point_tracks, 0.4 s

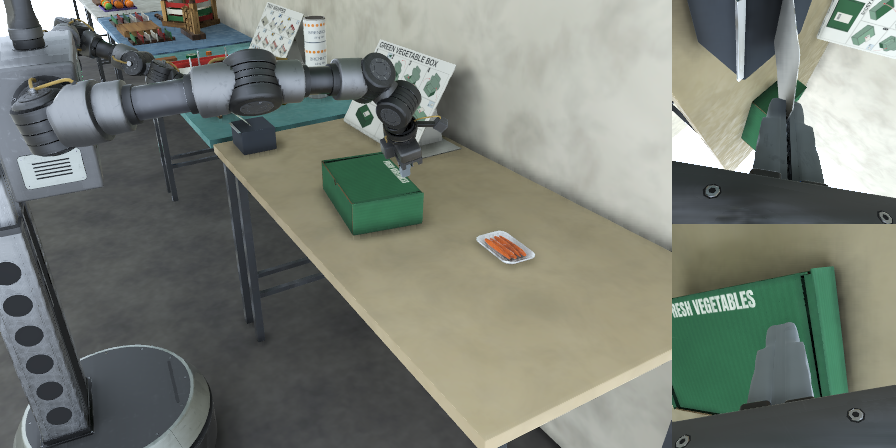R 157 -122 1332, 16 56 82, 31 76 -57, 0. L -358 -365 1794, 89 46 -2, 44 -87 -22, 0. Base. Camera 1517, -3 -87 -49
0: (400.5, 133.8, 1.234)
1: (402.1, 166.5, 1.337)
2: (405.5, 172.7, 1.326)
10: (184.1, 86.9, 1.797)
11: (219.8, 101.5, 1.792)
12: (217.2, 107.5, 1.796)
base: (0.000, 0.000, 0.000)

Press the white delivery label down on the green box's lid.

0: (400.2, 133.6, 1.233)
1: (402.0, 166.3, 1.337)
2: (405.3, 172.5, 1.326)
10: (178.9, 74.6, 1.781)
11: (214.9, 89.4, 1.776)
12: (212.3, 95.4, 1.780)
